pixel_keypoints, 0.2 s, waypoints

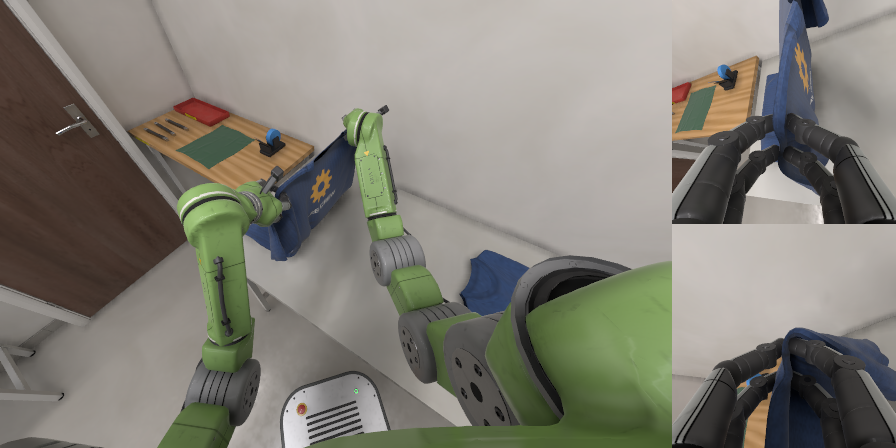R 65 -327 785, -1 -43 90, 58 74 36, 0, tips 18 -2 147, 18 10 147, -18 5 147, -18 -6 145. L -147 -61 580, 10 -20 97, 76 65 6, 0, tips 19 7 148, 18 -8 148, -18 -9 149, -18 7 147. Base. Head -15 52. Camera 789, 0 -61 -79

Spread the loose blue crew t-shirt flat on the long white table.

R517351508513344506516352506t501531477i500456467m500456464r500540469 L411466509437462507430454507t500464475i500546464m500548462r500455465 B489490500
